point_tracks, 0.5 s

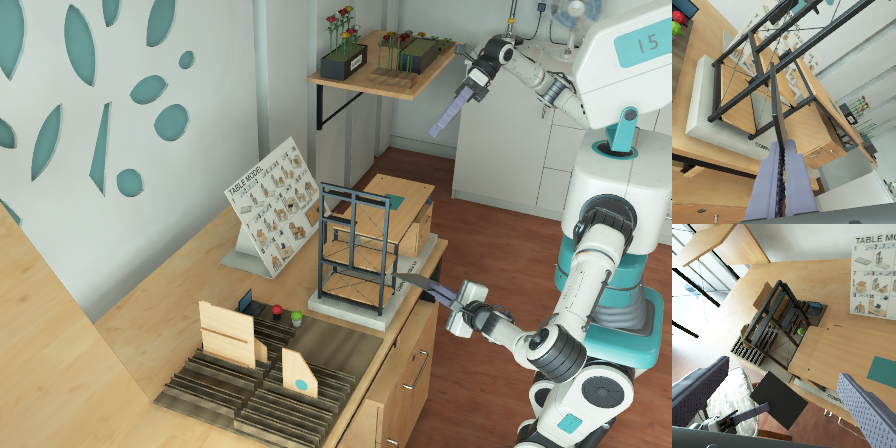R 266 -251 1836, -62 78 -3, -2 3 100, 128. L 250 165 1802, -44 -27 86, 34 -93 -12, 4. Base. Camera 1248, 2 -85 -52
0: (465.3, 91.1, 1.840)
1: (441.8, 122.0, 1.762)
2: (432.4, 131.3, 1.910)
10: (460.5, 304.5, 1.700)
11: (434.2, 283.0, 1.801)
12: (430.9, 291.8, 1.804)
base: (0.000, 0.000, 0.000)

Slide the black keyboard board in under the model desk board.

0: (465.2, 91.2, 1.841)
1: (441.8, 122.1, 1.762)
2: (432.4, 131.4, 1.910)
10: (473.6, 273.3, 1.812)
11: (443.6, 250.0, 1.897)
12: (442.4, 256.5, 1.905)
